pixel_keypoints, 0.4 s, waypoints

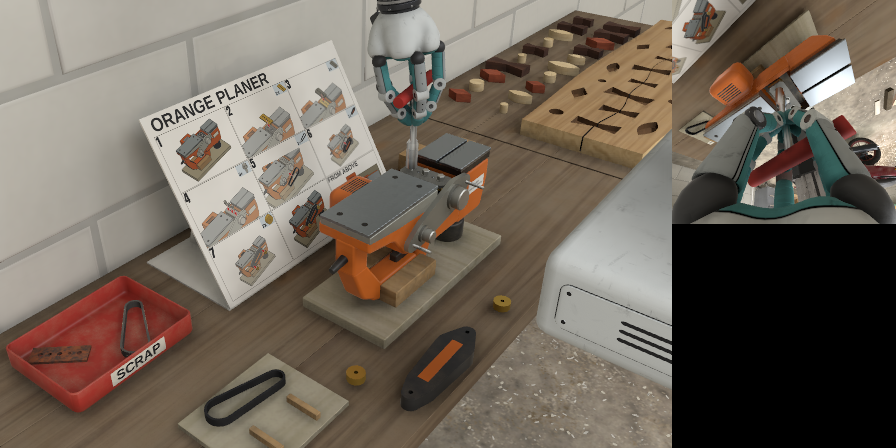R 110 -160 1063, 16 88 44, 78 15 -60, 4, tips 0 -7 145, 9 -2 147, 7 9 148, -6 9 147, -9 -2 147. Base. Camera 698, 0 -84 -54

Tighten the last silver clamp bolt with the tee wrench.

R566209502566332505584336496t499516488i483501490m486482485r515480482l514508490 B500500500
